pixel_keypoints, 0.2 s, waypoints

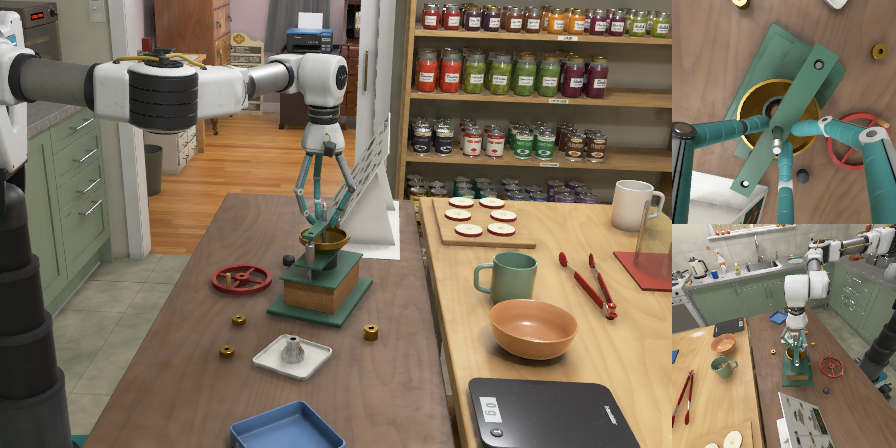R -30 -9 1439, -3 93 36, -94 -15 30, 21, tips 0 -23 199, 11 9 197, -11 9 198. Base. Camera 700, 3 -93 -37

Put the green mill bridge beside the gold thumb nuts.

R485378490491466492479463489t500515496i497489497m503488497 B500500500
